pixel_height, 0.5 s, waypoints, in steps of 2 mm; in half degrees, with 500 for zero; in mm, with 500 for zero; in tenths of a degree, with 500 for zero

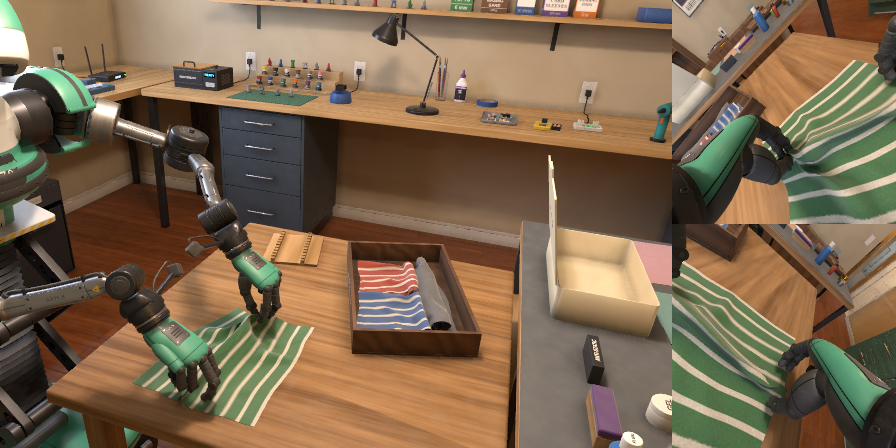R -227 654 714, 0 100 0, 93 0 -38, 46, tips 15 16 125, 24 77 126, 6 78 125, -10 41 66, -22 39 60. L -136 634 908, 0 100 -1, -90 0 44, 0, tips 15 -40 123, 23 -55 124, 6 -55 124, -10 -43 56, -22 -42 51. Base. Camera 1425, 2 42 91, 100 -4 0

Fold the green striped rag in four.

R192384386500499500490t500507500i500495500m500495500r500500500l500500500 L258313397500502500499t501489496i499505498m500506497r500500500l500500500 B500500500
